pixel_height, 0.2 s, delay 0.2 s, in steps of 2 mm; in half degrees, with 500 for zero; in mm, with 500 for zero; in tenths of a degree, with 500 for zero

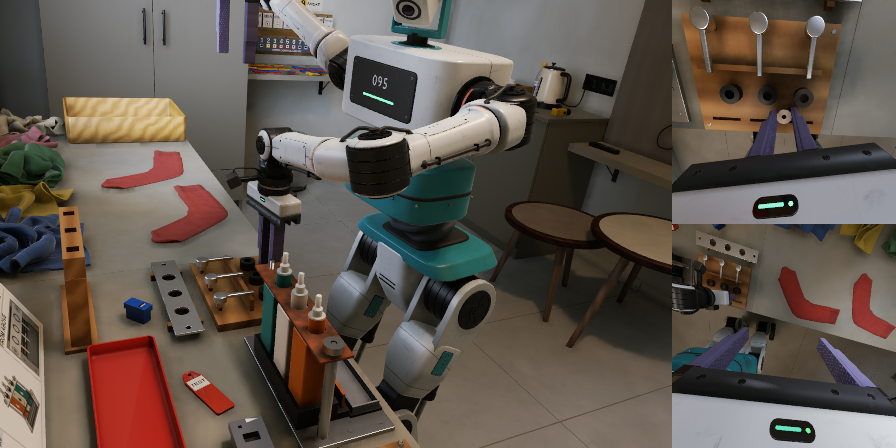R -201 168 1260, 0 100 0, -54 0 84, 128. L -80 551 1019, 0 100 1, -60 -1 80, 26. Base. Camera 1362, 4 40 92, 99 -10 0

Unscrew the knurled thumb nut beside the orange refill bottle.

R234051597 L268263408500500500514 B500500500
